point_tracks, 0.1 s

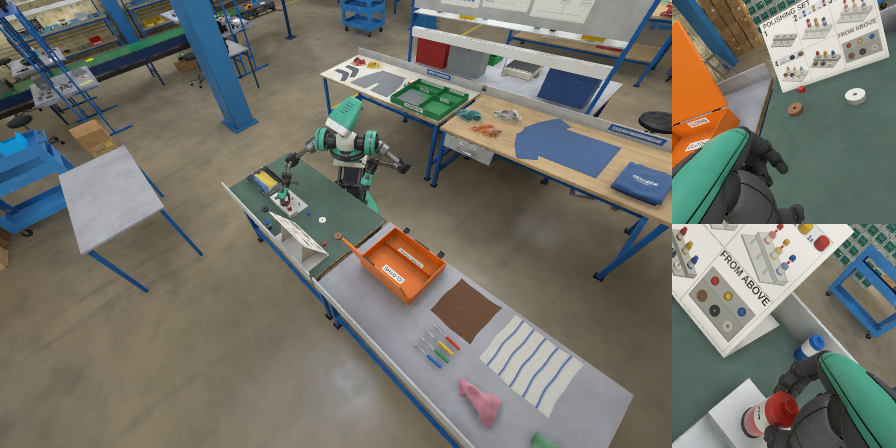R -379 -162 2179, 14 63 77, -50 71 -49, 31, tips 16 23 124, 24 69 125, 7 69 125, -10 43 56, -22 42 51. L 195 -253 2073, -8 63 77, 44 -67 59, 23, tips 15 -21 124, 15 -73 125, 6 -43 74, -10 -40 66, -21 -39 60. Base. Camera 1656, -12 -62 -78
0: (281.9, 191.2, 2.087)
1: (288.3, 200.0, 2.191)
2: (284.4, 204.4, 2.166)
3: (0.016, 0.023, 0.124)
4: (0.024, 0.069, 0.125)
5: (0.007, 0.069, 0.125)
6: (-0.010, 0.043, 0.056)
7: (-0.022, 0.042, 0.051)
10: (364.0, 176.6, 1.980)
11: (362.4, 187.2, 2.086)
12: (360.2, 190.6, 2.060)
13: (0.015, -0.021, 0.124)
14: (0.015, -0.073, 0.125)
15: (0.006, -0.043, 0.074)
16: (-0.010, -0.040, 0.066)
17: (-0.021, -0.039, 0.060)
base: (0.000, 0.000, 0.000)

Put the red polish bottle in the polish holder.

0: (282.1, 191.6, 2.090)
1: (287.8, 201.0, 2.190)
2: (285.1, 204.1, 2.173)
3: (0.017, 0.039, 0.120)
4: (0.023, 0.060, 0.123)
5: (0.007, 0.062, 0.122)
7: (-0.021, 0.042, 0.051)
10: (364.0, 176.6, 1.980)
11: (362.5, 187.2, 2.086)
12: (360.3, 190.6, 2.060)
13: (0.015, -0.020, 0.124)
16: (-0.010, -0.040, 0.065)
17: (-0.021, -0.039, 0.059)
